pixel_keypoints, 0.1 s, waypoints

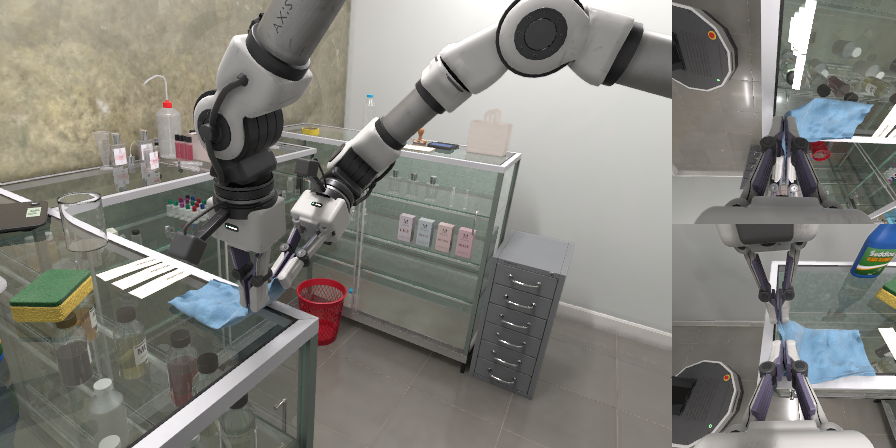R -74 69 582, -47 74 -48, -86 -26 44, 3. L -102 89 524, -3 87 48, -88 -25 41, 2. Camera 1346, 5 -93 -36

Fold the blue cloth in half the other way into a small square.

R492463489458559481442549484 L414449475414578478426585482
